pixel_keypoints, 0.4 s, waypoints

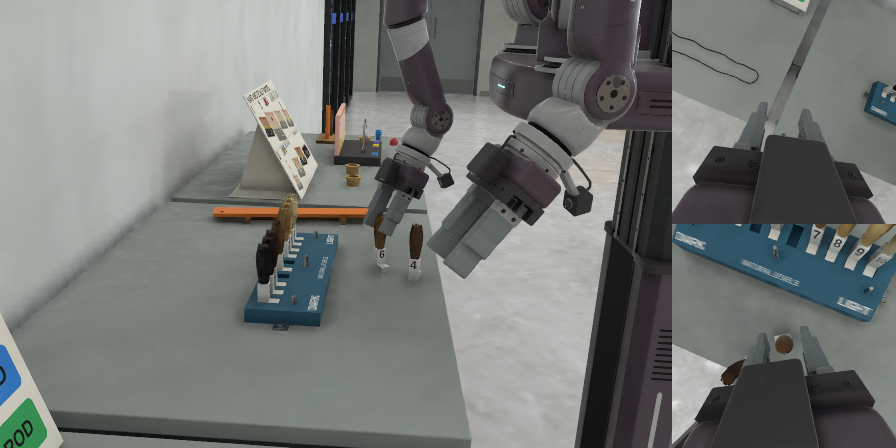R 82 0 1319, -44 90 5, -47 -28 84, 46. L 123 31 742, -63 76 12, -18 -30 94, 46. Base. Camera 474, 3 -96 -29

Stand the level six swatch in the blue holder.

R570414500546502511538495489 L688412500 B500500500
